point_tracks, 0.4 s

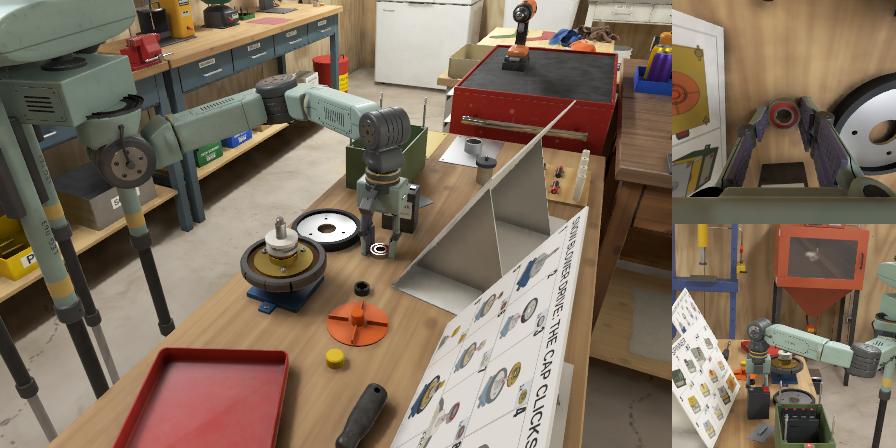R 89 44 973, 2 85 52, -90 -22 39, 39. Base. Camera 570, -2 -85 -53
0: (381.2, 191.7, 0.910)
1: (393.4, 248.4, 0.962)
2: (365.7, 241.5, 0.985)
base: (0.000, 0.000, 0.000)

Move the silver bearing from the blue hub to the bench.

0: (381.2, 191.6, 0.910)
1: (400.1, 250.2, 0.956)
2: (359.3, 239.8, 0.990)
